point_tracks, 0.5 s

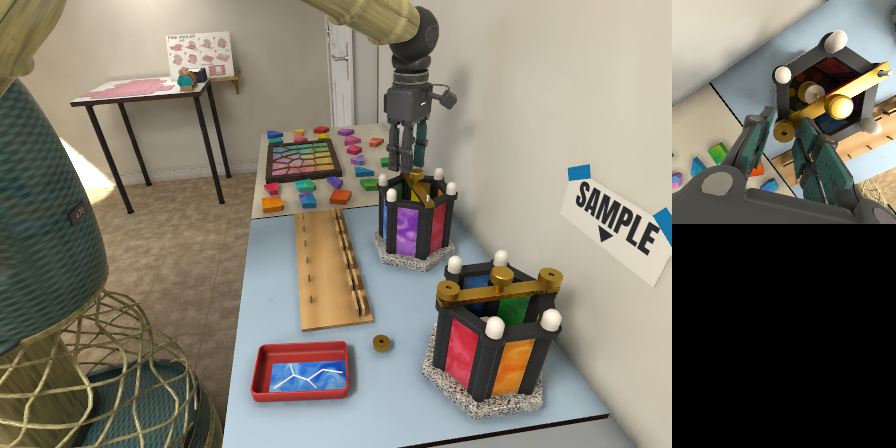R 145 -131 771, 5 85 52, -65 43 -63, 34. Camera 480, -5 -84 -53
0: (408.7, 99.3, 0.708)
1: (412.5, 155.0, 0.788)
2: (398.5, 163.5, 0.754)

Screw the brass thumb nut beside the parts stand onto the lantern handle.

0: (408.9, 99.7, 0.708)
1: (398.3, 155.3, 0.792)
2: (413.4, 164.0, 0.750)
